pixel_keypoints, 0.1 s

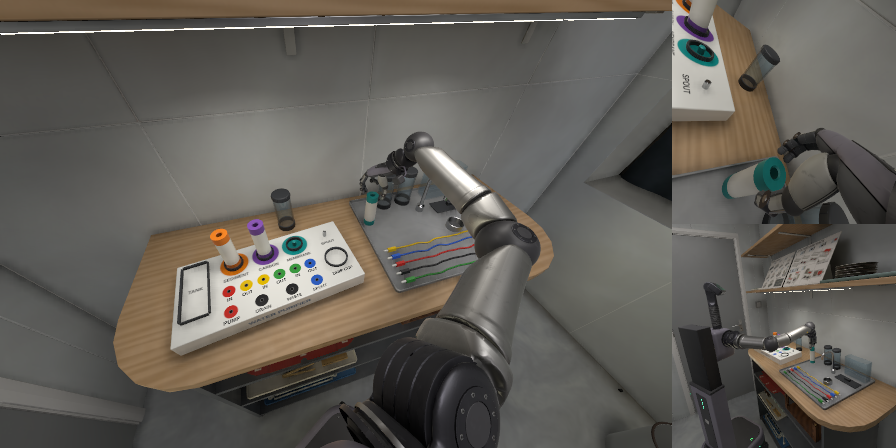R 117 -96 706, 0 71 70, -80 -42 43, 49, tips 13 9 105, 20 71 105, 5 70 105, -8 34 56. Base. Head -43 45. Camera 1411, 0 -71 -70

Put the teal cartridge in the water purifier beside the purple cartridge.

R540411523544466524527456517t500504500i500495500m500495500r500500500 B500500500
